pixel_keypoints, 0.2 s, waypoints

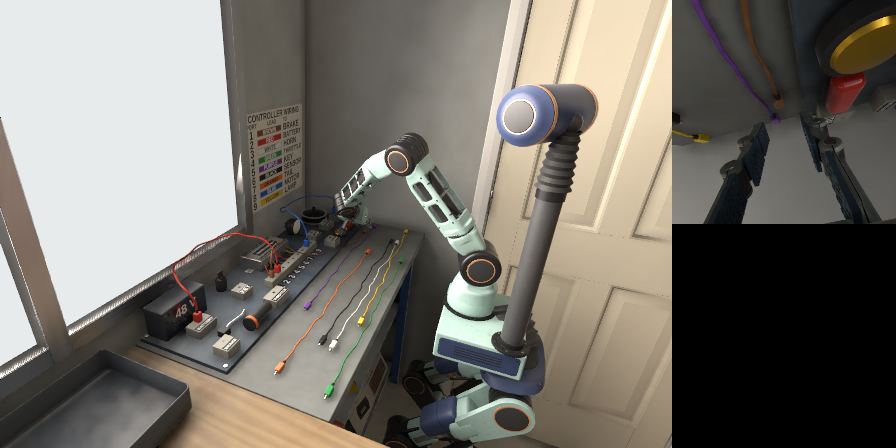R 112 -4 1558, 31 24 92, -92 -19 35, 40. Base. Camera 678, 3 -91 -40

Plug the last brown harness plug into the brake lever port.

R519487503533500502519496503 B500500500
